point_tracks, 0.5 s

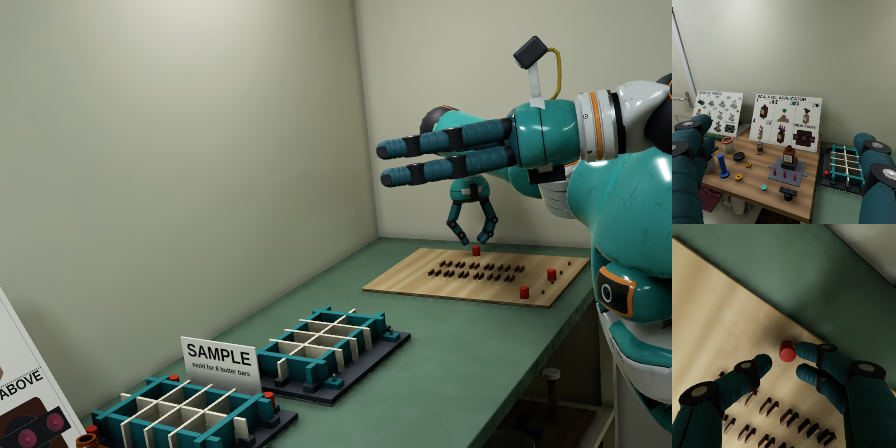R 314 31 1884, 12 96 26, 99 -14 8, 21, tips 0 -20 146, 12 18 147, -12 19 146. L 66 -64 742, -96 12 25, 22 -19 96, 126, tips 0 75 145, 12 -74 147, -12 -74 147. Base. Camera 1394, -11 -96 -25
0: (468.5, 185.5, 1.853)
1: (463.7, 237.7, 1.883)
2: (481.2, 235.2, 1.886)
3: (0.000, -0.020, 0.146)
4: (0.012, 0.018, 0.147)
5: (-0.012, 0.019, 0.146)
10: (544.8, 132.6, 0.712)
11: (418.5, 144.0, 0.812)
12: (395.9, 162.0, 0.672)
13: (0.000, 0.075, 0.145)
14: (0.012, -0.074, 0.147)
15: (-0.012, -0.074, 0.147)
base: (0.000, 0.000, 0.000)

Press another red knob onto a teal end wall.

0: (469.5, 194.8, 1.859)
1: (464.8, 246.7, 1.888)
2: (482.2, 244.2, 1.892)
5: (-0.012, 0.018, 0.146)
10: (544.9, 132.2, 0.712)
11: (418.6, 143.7, 0.812)
12: (396.1, 161.6, 0.672)
